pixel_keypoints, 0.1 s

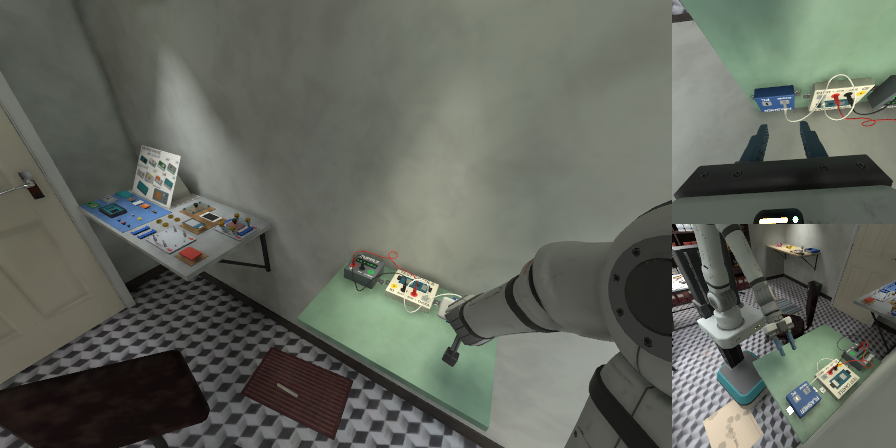R 324 233 651, 38 28 88, -84 -29 45, 45. Base. Camera 696, 1 -85 -53

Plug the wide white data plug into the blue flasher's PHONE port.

R629638495639643496612626496 B500500500
